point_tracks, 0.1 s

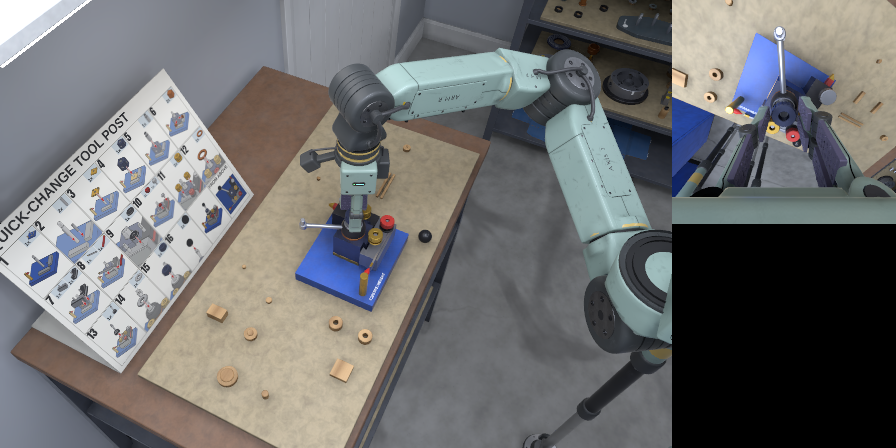R 31 -20 961, -1 60 80, -3 -80 60, 36. Base. Camera 906, 1 -60 -80
0: (356.4, 161.9, 0.865)
1: (354.3, 224.5, 0.944)
2: (352.8, 197.9, 0.978)
base: (0.000, 0.000, 0.000)

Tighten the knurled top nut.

0: (356.5, 161.9, 0.864)
1: (362.1, 222.9, 0.946)
2: (345.3, 199.4, 0.975)
